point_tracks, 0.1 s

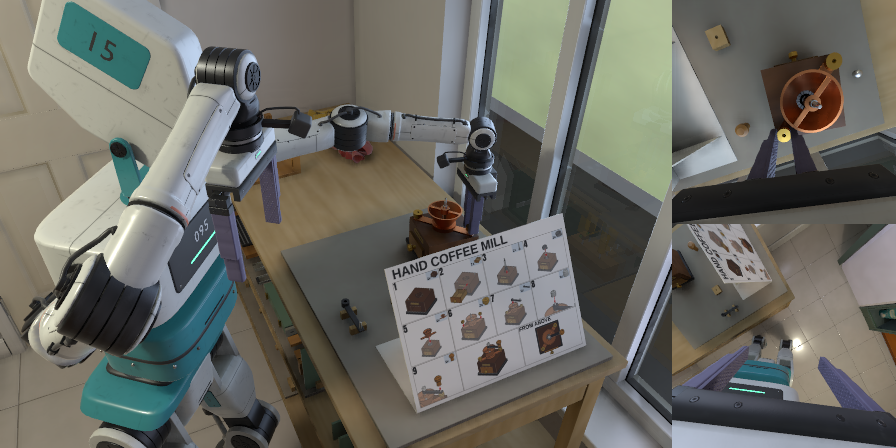R -118 27 841, 4 80 60, -28 58 -76, 128. L 341 4 1439, 5 80 59, -19 -57 80, 22. Base. Camera 1001, -4 -80 -60
0: (243.4, 171.6, 0.769)
1: (273.0, 212.7, 0.897)
2: (233.8, 273.8, 0.784)
10: (474.6, 184.4, 1.368)
11: (466.9, 219.8, 1.456)
12: (473.4, 229.5, 1.422)
base: (0.000, 0.000, 0.000)

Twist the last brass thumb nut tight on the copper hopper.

0: (242.8, 171.6, 0.769)
1: (272.6, 212.6, 0.897)
2: (233.3, 273.9, 0.784)
10: (474.1, 183.9, 1.368)
11: (465.4, 217.6, 1.462)
12: (474.0, 230.7, 1.416)
